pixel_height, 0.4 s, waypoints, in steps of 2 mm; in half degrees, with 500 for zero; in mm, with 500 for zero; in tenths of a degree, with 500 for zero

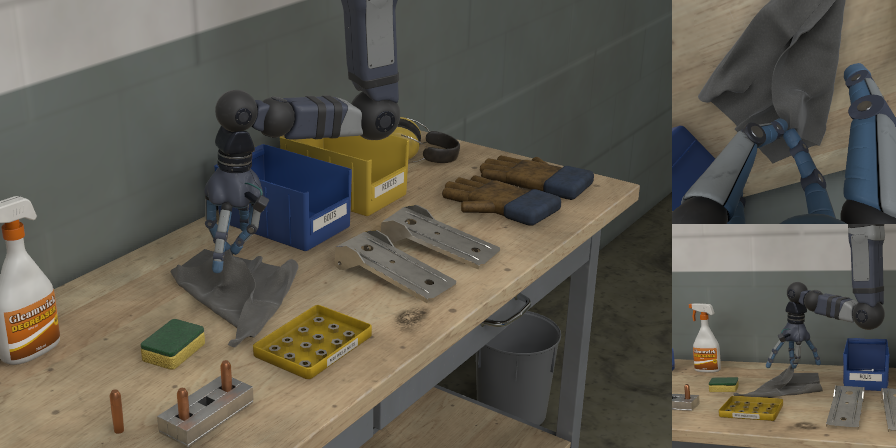R -193 870 1763, -7 100 -3, -98 -7 19, 0, tips 0 -5 148, 91 0 145, -1 10 148, -89 0 145. Base. Camera 1848, 0 43 90, 100 1 0

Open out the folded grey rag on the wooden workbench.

R208242500503434507500t500514492i500500500m500479488r500500500 B500500500
